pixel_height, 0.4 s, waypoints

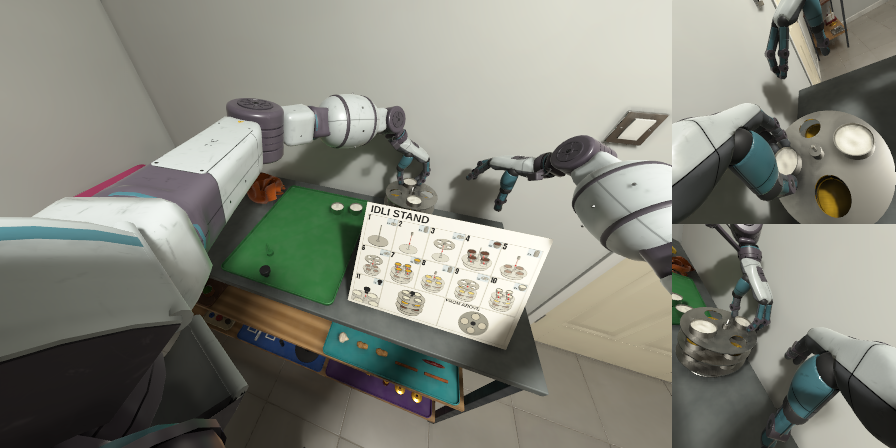R 501 436 626, -6 98 21, -27 -21 94, 119, tips 21 -14 152, 30 130 154, 6 130 154. L 292 481 761, 1 100 1, -99 1 -10, 47, tips 21 -24 153, 34 -92 155, 9 -92 154. Base. Head 42 43. Camera 630, 0 69 73, 100 0 0

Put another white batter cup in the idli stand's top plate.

R484189194t500500500i500500500m500500500 L409178155500500500503t501501500i500498500m500497500 B500500500 E500500
